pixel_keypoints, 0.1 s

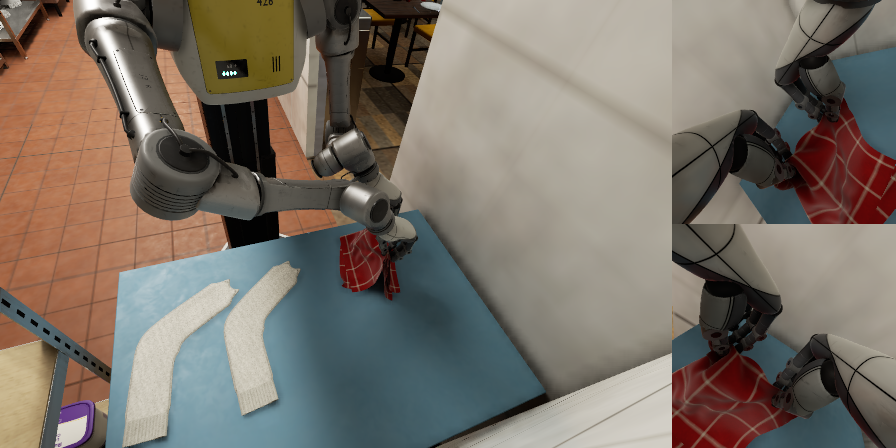R 138 68 826, -10 66 75, 96 -14 25, 0, tips 17 39 135, 24 55 135, 7 54 136, -11 51 132. L 121 -9 892, -10 65 75, -97 -24 8, 0, tips 18 -45 135, 25 -64 135, 6 -58 138, -11 -54 132. Base. Camera 1642, 10 -66 -75

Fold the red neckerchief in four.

R567487440550536448558536446t502519494i498492497m500493496r500499500 L561439449546487455553491452t502482493i499507497m499510495 B500500500
